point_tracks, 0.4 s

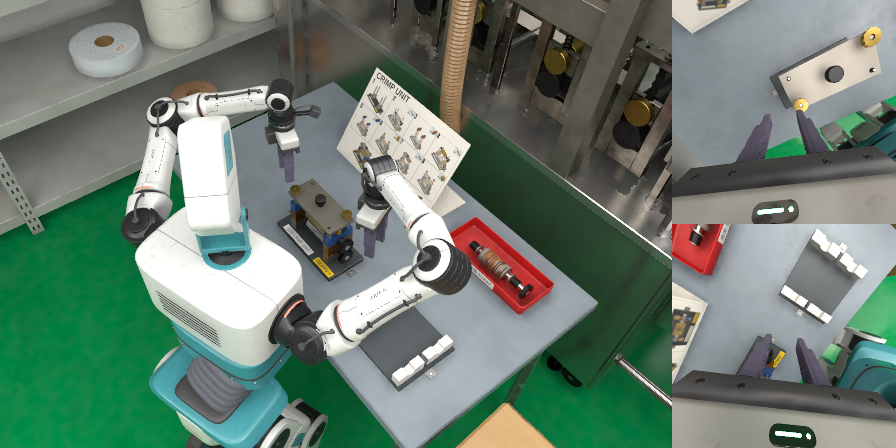R 95 51 1522, 0 64 77, -49 67 -55, 46. L -134 -146 1684, 0 63 77, 33 73 -60, 46. Base. Camera 1422, 0 -64 -77
0: (376.4, 212.1, 1.429)
1: (379.8, 234.6, 1.540)
2: (367.6, 253.1, 1.503)
10: (283.0, 136.9, 1.591)
11: (289.3, 177.9, 1.664)
12: (282.3, 161.4, 1.704)
base: (0.000, 0.000, 0.000)

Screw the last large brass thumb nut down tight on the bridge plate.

0: (376.2, 211.9, 1.429)
1: (379.6, 234.4, 1.540)
2: (367.4, 252.9, 1.503)
10: (263.5, 116.9, 1.636)
11: (270.4, 157.6, 1.709)
12: (264.1, 142.0, 1.749)
